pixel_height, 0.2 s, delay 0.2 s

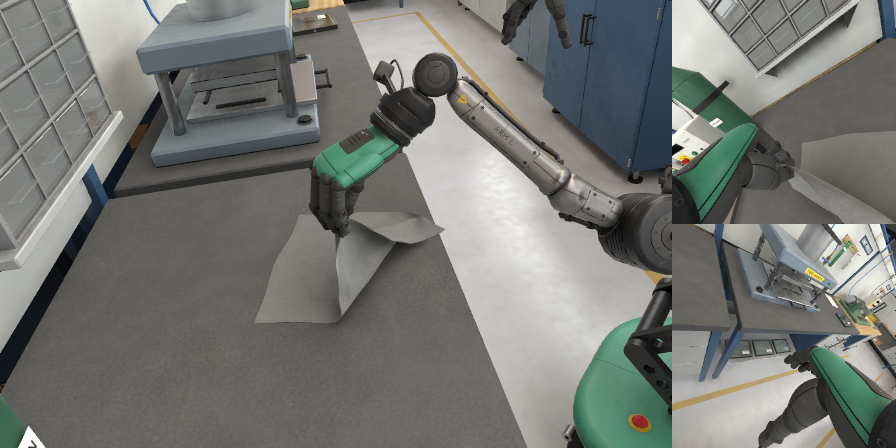R 343 327 1031, 0 100 0, -76 0 65, 96, tips 15 -12 123, 21 106 124, 4 106 125, -13 107 122, -28 104 102. L -54 389 586, -20 98 -3, 93 20 32, 0, tips 15 -39 125, 22 -51 126, 4 -50 126, -13 -47 122, -28 -49 109. Camera 706, -8 56 82, 99 14 0

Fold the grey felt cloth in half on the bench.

R535039380 L321232300500502495500t503478492i498512495m500507496l500500500
